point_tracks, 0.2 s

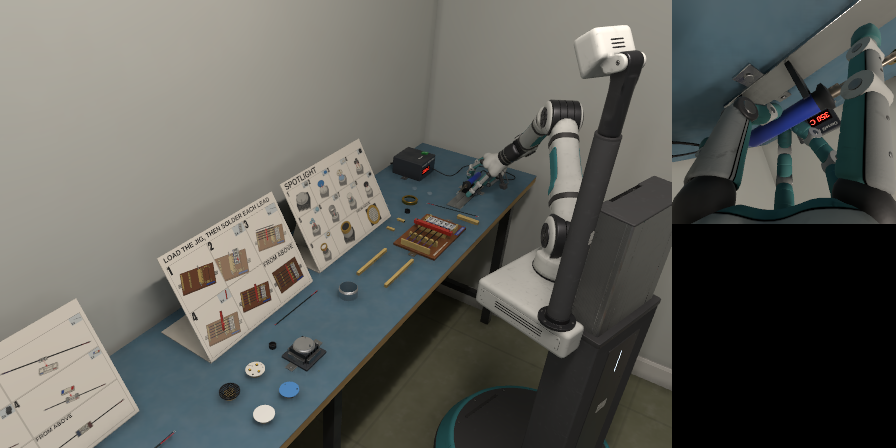R 529 -175 2255, -56 42 72, -59 -80 1, 19, tips 0 -17 146, 98 -32 141, 10 15 146, -9 15 146, -97 -32 141. Base. Camera 1105, 1 -84 -53
0: (496.2, 162.0, 2.169)
1: (475.7, 181.4, 2.255)
2: (469.7, 173.3, 2.255)
3: (0.000, -0.017, 0.146)
4: (0.098, -0.032, 0.141)
5: (0.010, 0.015, 0.146)
6: (-0.009, 0.015, 0.146)
7: (-0.097, -0.032, 0.141)
base: (0.000, 0.000, 0.000)

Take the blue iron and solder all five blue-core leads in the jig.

0: (497.2, 155.3, 2.152)
1: (475.5, 173.7, 2.239)
2: (471.7, 168.6, 2.239)
3: (0.000, 0.006, 0.131)
4: (0.099, -0.032, 0.139)
5: (0.000, -0.003, 0.135)
6: (-0.001, -0.002, 0.135)
7: (-0.094, -0.030, 0.143)
